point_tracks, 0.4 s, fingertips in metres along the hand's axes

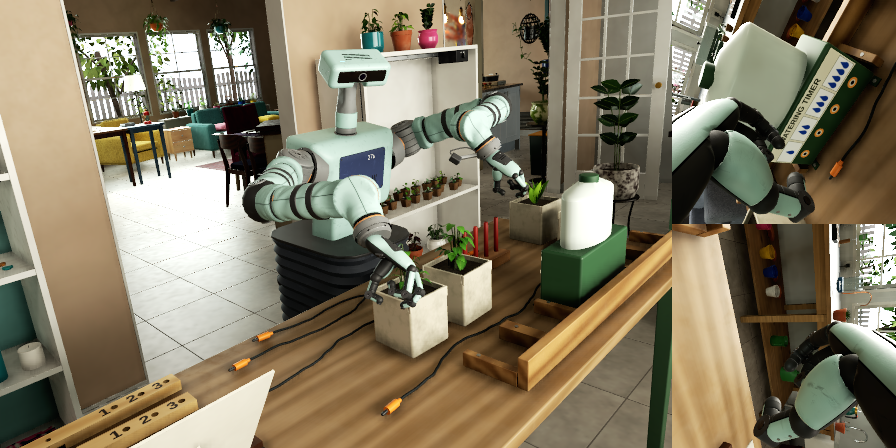R 87 133 842, -21 96 -19, 84 8 -54, 19, tips 14 17 91, 14 61 92, 5 37 63. L 429 -67 1292, 28 85 45, -65 -18 74, 18, tips 14 -17 91, 14 -58 92, 5 -37 63. Base. Camera 564, -9 -95 -29
0: (403.8, 234.2, 0.865)
1: (378.6, 304.6, 0.853)
2: (400.6, 308.7, 0.832)
3 thumb: (0.014, 0.017, 0.091)
4 index: (0.014, 0.061, 0.092)
5 middle: (0.005, 0.037, 0.063)
10: (503.7, 151.2, 1.238)
11: (503.7, 194.6, 1.306)
12: (517.5, 196.8, 1.278)
13 thumb: (0.014, -0.017, 0.091)
14 index: (0.014, -0.058, 0.092)
15 middle: (0.005, -0.037, 0.063)
base: (0.000, 0.000, 0.000)

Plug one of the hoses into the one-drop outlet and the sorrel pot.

0: (405.0, 281.4, 0.890)
1: (381.2, 350.6, 0.877)
2: (401.8, 355.5, 0.857)
3 thumb: (0.013, 0.019, 0.090)
4 index: (0.014, 0.057, 0.092)
10: (526.7, 197.3, 1.246)
11: (528.8, 233.4, 1.324)
12: (543.0, 235.9, 1.298)
13 thumb: (0.013, -0.019, 0.091)
14 index: (0.014, -0.056, 0.091)
15 middle: (0.005, -0.037, 0.062)
